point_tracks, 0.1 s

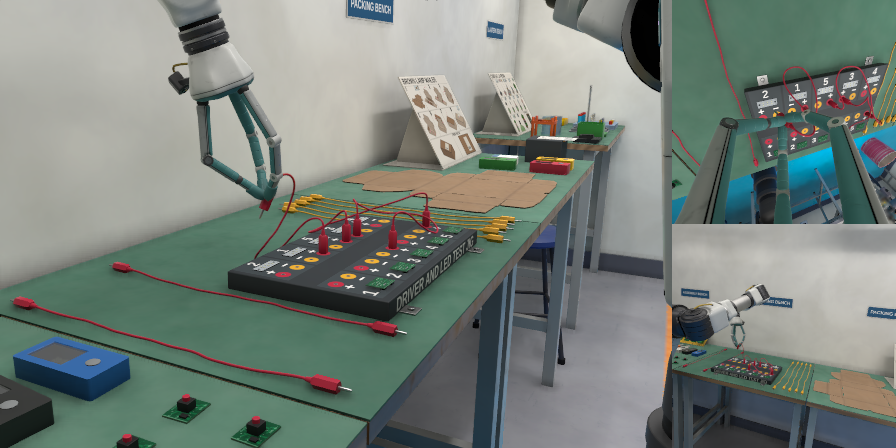R -101 -44 870, 30 88 36, 86 -41 30, 2, tips 0 -3 197, 9 2 198, -9 3 198. Base. Camera 1102, 1 -97 -25
0: (231.0, 109.0, 0.827)
1: (255.1, 194.5, 0.867)
2: (269.2, 188.3, 0.873)
3: (0.000, -0.003, 0.197)
4: (0.009, 0.002, 0.198)
5: (-0.009, 0.003, 0.198)
base: (0.000, 0.000, 0.000)

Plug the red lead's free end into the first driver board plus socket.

0: (239.0, 120.0, 0.783)
1: (280.9, 201.5, 0.830)
2: (293.0, 192.8, 0.835)
3: (0.000, 0.000, 0.195)
4: (-0.004, -0.003, 0.194)
5: (0.004, -0.001, 0.193)
